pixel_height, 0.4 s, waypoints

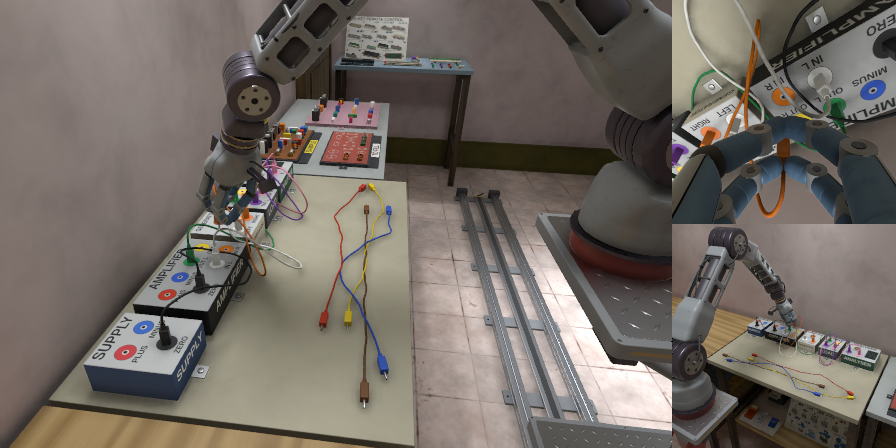R -195 374 701, -30 93 23, -60 0 -80, 0, tips 18 -3 145, 18 6 146, -18 7 146, -18 -9 147. Base. Camera 514, 1 49 87, 100 -2 0

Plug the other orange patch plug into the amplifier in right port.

R224211139500500500501t500531478i500456463m500454462r500547461 B500500500
